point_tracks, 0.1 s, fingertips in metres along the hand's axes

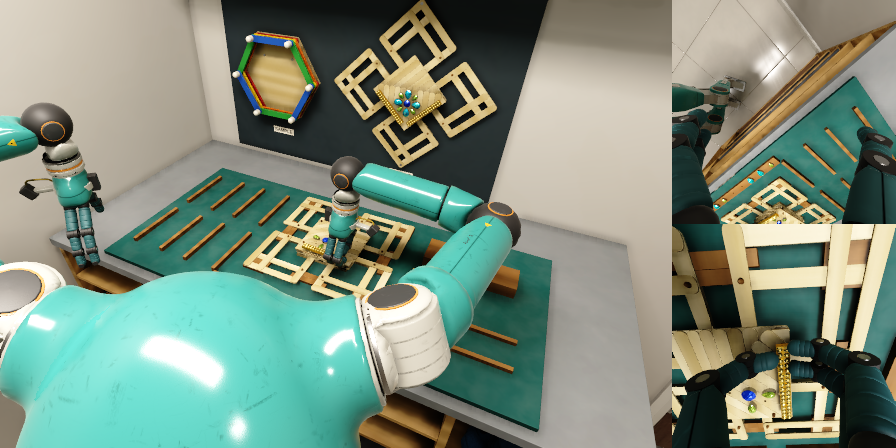R 12 82 986, -5 79 61, -43 54 -73, 8, tips 0 -14 129, 12 11 131, -12 11 131. L -488 19 829, -2 79 61, -31 -59 75, 126, tips 0 88 138, 12 -86 139, -12 -87 139. Base. Camera 1507, 2 -80 -60
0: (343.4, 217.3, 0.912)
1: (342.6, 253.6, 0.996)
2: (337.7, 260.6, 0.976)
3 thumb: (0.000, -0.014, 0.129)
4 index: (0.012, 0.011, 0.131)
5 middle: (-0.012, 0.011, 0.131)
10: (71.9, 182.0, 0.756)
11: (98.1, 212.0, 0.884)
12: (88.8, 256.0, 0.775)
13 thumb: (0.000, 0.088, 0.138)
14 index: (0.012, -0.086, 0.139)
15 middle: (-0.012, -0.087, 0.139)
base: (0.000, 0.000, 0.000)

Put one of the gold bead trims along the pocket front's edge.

0: (343.4, 218.0, 0.913)
1: (341.9, 255.2, 0.994)
2: (338.4, 260.2, 0.980)
3 thumb: (0.000, -0.010, 0.127)
4 index: (0.012, 0.008, 0.130)
5 middle: (-0.012, 0.007, 0.129)
10: (71.9, 182.1, 0.756)
11: (98.2, 212.1, 0.884)
12: (88.8, 256.1, 0.775)
